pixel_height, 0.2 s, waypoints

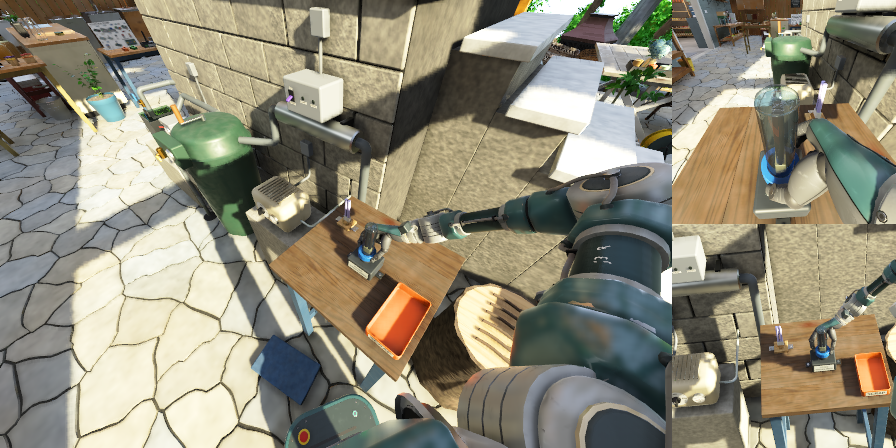R 99 604 416, -52 81 -29, -49 0 87, 49, tips 16 12 124, 23 76 125, 6 77 125, -10 42 56, -22 42 51. Base. Camera 689, 0 75 66, 100 0 0

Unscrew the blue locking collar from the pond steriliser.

R366249086500461500485t503538490i498483496m501482494r500500500l500500500 B500500500
